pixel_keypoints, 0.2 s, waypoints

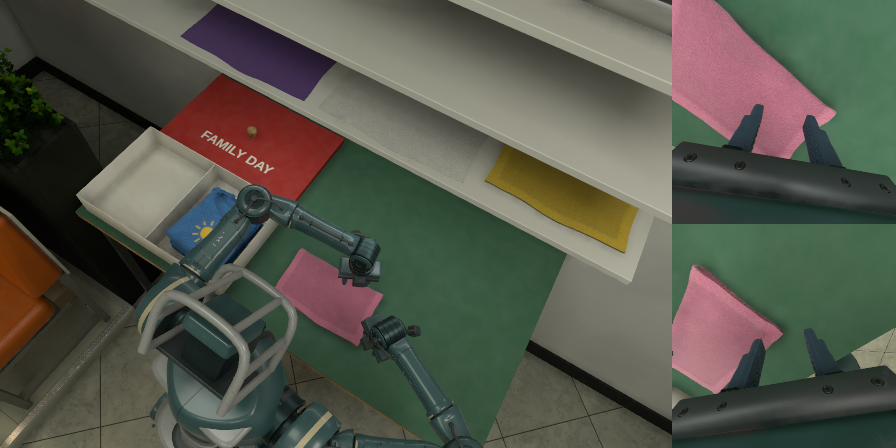R 96 318 1353, -13 33 93, 39 89 -26, 49. L 55 164 1435, -9 44 89, 99 11 4, 50. Base. Camera 1420, 5 -49 -87

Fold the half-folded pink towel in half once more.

R540660506523650506539687506 L535567501540594499516585502 B500500500
